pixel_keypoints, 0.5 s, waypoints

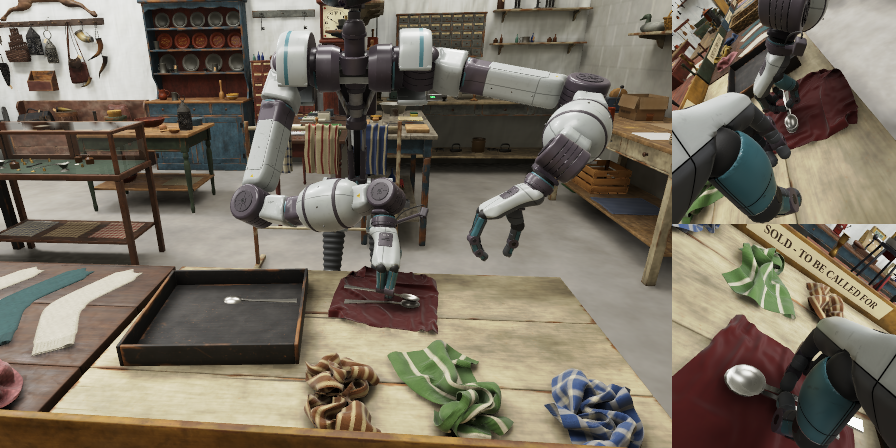R 130 179 1122, 1 94 35, -20 34 -92, 0, tips 25 45 134, 28 67 136, 9 56 79. L 377 61 1066, 2 93 36, 100 -3 2, 41, tips 21 -27 153, 29 -89 155, 6 -88 155. Base. Camera 1402, -2 -93 -36

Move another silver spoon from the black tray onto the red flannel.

R552546502551608502550614503t501505498i501496498m500500500 L662465500670536500643537500t500500500i500500500m500500500 B500500500
